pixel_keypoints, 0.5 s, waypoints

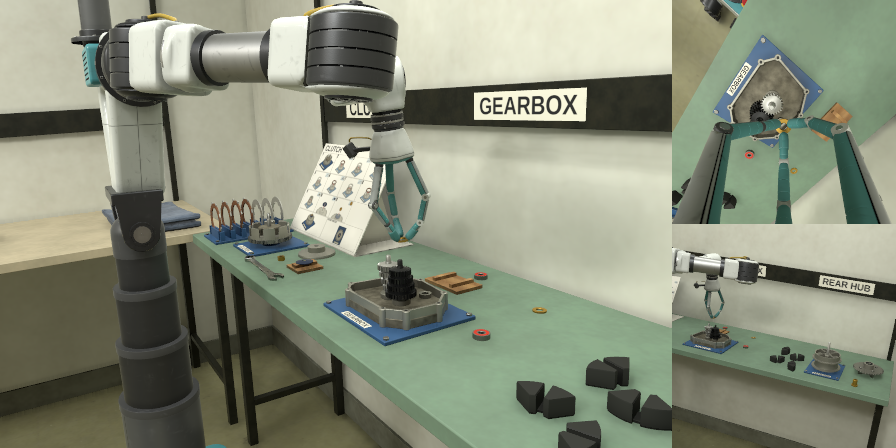R 126 20 1081, 15 95 26, 79 -27 55, 13, tips 0 -12 199, 11 6 199, -12 7 199. Base. Camera 416, -6 -97 -22

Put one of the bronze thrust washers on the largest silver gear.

R547439500547532499554529493t500505498i493496497m508496497 B500500500
